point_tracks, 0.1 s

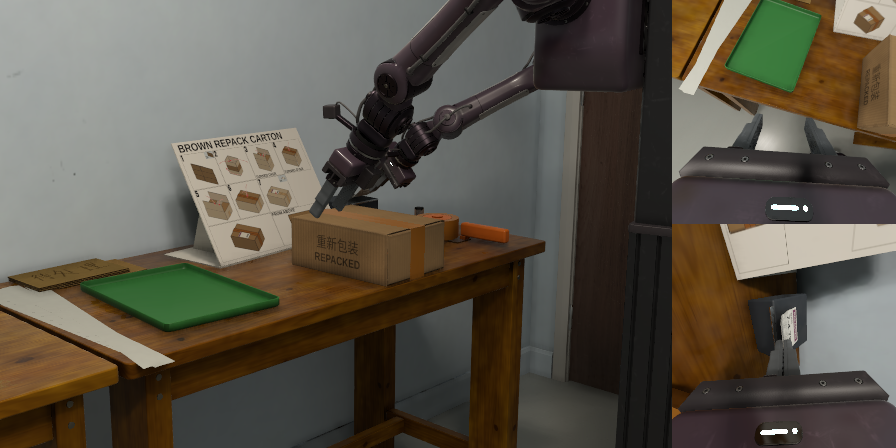R 96 -99 2366, -54 52 66, -46 -84 28, 0. L -13 -31 1607, -47 73 48, 55 -18 81, 60. Base. Camera 520, 0 -98 -21
0: (399.8, 158.5, 2.287)
1: (374.2, 188.0, 2.363)
2: (370.5, 181.5, 2.369)
10: (361.0, 152.3, 1.549)
11: (340.1, 201.6, 1.640)
12: (314.4, 209.0, 1.575)
base: (0.000, 0.000, 0.000)

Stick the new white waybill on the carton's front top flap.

0: (404.5, 149.7, 2.272)
1: (378.6, 179.7, 2.348)
2: (374.9, 173.2, 2.354)
10: (360.8, 152.3, 1.550)
11: (340.0, 201.7, 1.640)
12: (314.3, 209.1, 1.575)
